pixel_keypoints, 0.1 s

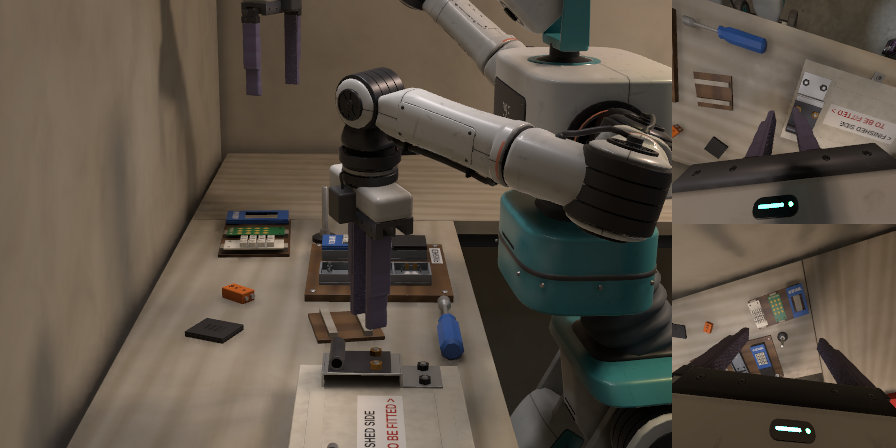R -106 -241 1829, 0 96 27, 42 -25 87, 128. L 38 102 1273, 0 93 37, 40 34 -85, 31. Base. Camera 560, 0 -96 -28

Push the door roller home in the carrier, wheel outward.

R441174530417286534466270527 L525472540537615549512585546 B500500500
